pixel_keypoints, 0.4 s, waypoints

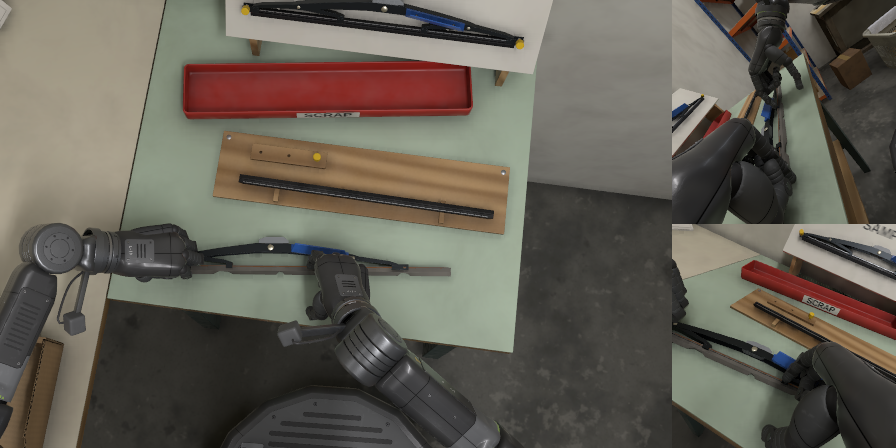R -36 95 1259, -35 20 92, 1 -98 21, 36, tips 15 12 124, 15 82 126, 6 43 74, -10 40 66, -21 39 59. L -227 74 1276, 29 21 93, -96 14 26, 0, tips 21 -44 80, 18 -44 123, 6 -43 74, -10 -41 66, -23 -38 60. Base. Camera 1272, 0 -24 -97

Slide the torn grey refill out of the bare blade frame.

R503576505475624504475565505t501501500i500500500m501500500r500500500l501500499 L366551500395572500406569500t500499500i499495502m500500500r500500500l500500501 B500500500
